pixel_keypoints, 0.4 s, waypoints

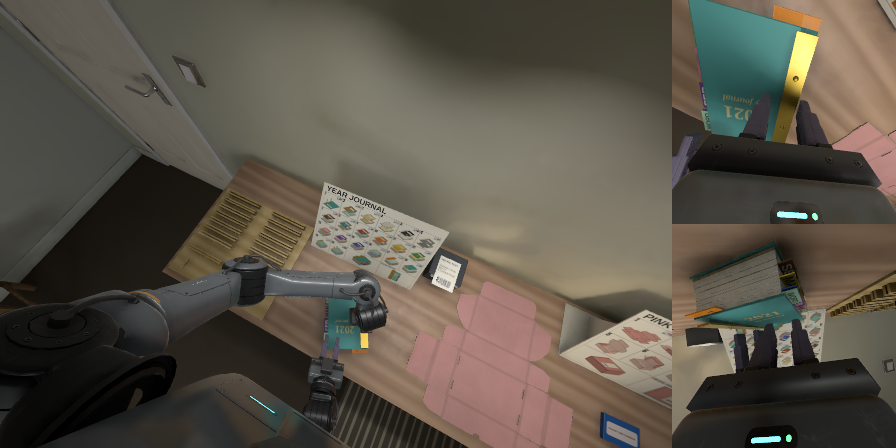R -14 376 798, 15 -53 84, -98 -18 7, 24. L 87 311 836, 0 37 93, 100 -2 1, 38. Base. Head 29 68. Camera 982, 0 -37 -93

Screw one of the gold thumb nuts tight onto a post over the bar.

R488733500 L506606502513606506497616497
